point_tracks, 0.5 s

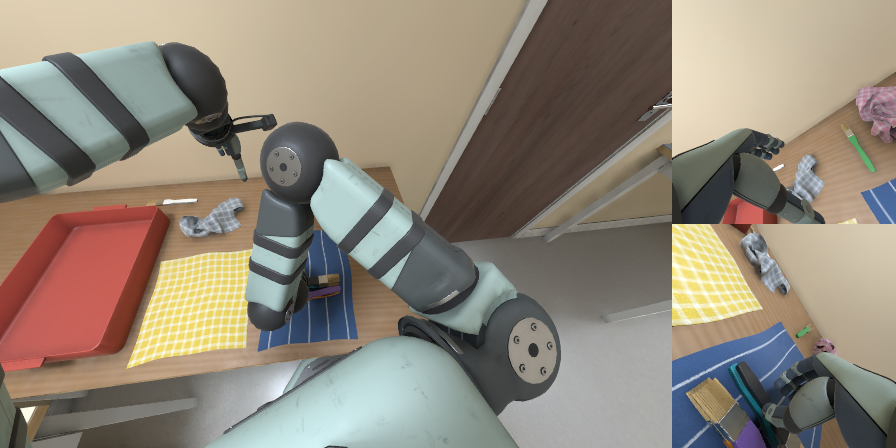R -111 154 616, 7 55 83, -25 -80 55, 21, tips 13 23 104, 17 56 105, 3 57 106, -10 56 102. L -214 -134 488, 0 57 82, 47 72 -50, 81, tips 13 10 103, 18 -89 104, 3 -89 105, -11 -90 102. Base. Head -28 55. Camera 641, 0 -57 -82
0: (283.6, 261.1, 0.517)
1: (296.0, 286.2, 0.605)
2: (293.7, 272.2, 0.628)
3: (0.013, 0.023, 0.104)
4: (0.017, 0.056, 0.105)
5: (0.003, 0.057, 0.106)
6: (-0.010, 0.056, 0.102)
10: (212.0, 106.7, 0.390)
11: (242.8, 175.9, 0.463)
12: (231.3, 148.8, 0.513)
13: (0.013, 0.010, 0.103)
14: (0.018, -0.089, 0.104)
15: (0.003, -0.089, 0.105)
16: (-0.011, -0.090, 0.102)
base: (0.000, 0.000, 0.000)
head: (-0.489, 0.961)

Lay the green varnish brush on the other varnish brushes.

0: (282.7, 257.5, 0.511)
1: (295.6, 283.4, 0.599)
2: (292.8, 269.1, 0.623)
3: (0.013, 0.021, 0.104)
4: (0.018, 0.058, 0.105)
5: (0.003, 0.058, 0.105)
6: (-0.010, 0.058, 0.102)
10: (211.9, 106.7, 0.390)
11: (242.7, 175.9, 0.463)
12: (231.2, 148.8, 0.514)
head: (-0.488, 0.960)
